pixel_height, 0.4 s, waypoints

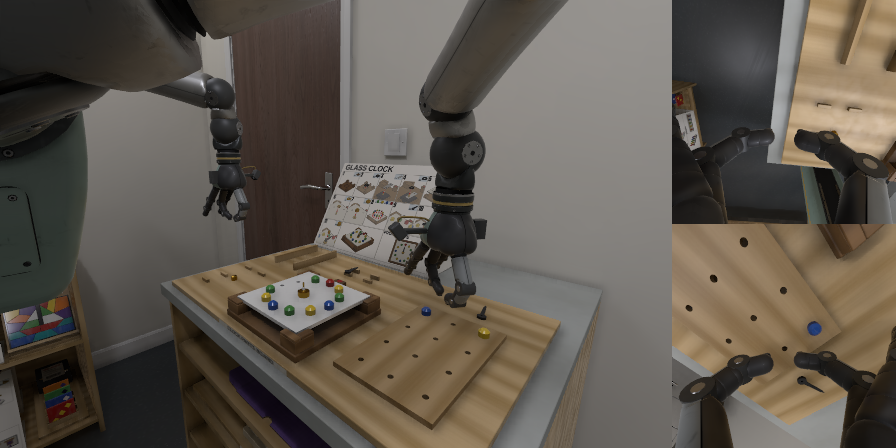R 177 234 484, 0 100 1, -16 -1 99, 19, tips 0 -19 129, 23 102 129, 0 17 131, -23 102 130. L -272 177 826, 0 100 -1, 75 -1 -66, 18, tips 0 19 129, 23 -103 129, 0 -17 130, -23 -102 129. Base. Camera 303, 0 22 98, 100 0 0

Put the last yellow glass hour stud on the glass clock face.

R483324038500487500501t500500500i500500500m500500500r500500500 L232219126500500500499t500500500i500500500m500501500r500499499 B500500500
